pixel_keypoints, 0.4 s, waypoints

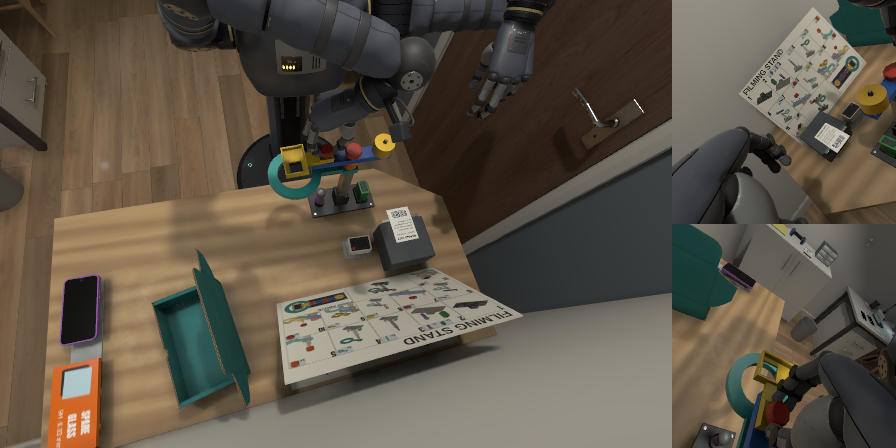R -18 -151 617, -13 36 92, -99 0 -14, 18, tips 15 29 124, 24 63 125, 6 62 126, -10 43 56, -22 42 51. L 281 -255 625, -12 36 92, 10 -92 37, 56, tips 15 -11 124, 24 -82 126, 6 -82 125, -10 -40 66, -21 -39 60. Base. Camera 784, 12 -36 -92

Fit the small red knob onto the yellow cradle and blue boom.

R497324501501386503479388500t500496500i500504500m500504500r500500500l501499500 L675232500635289502638335498t500501500i500500500m500500500r500500498l499499499
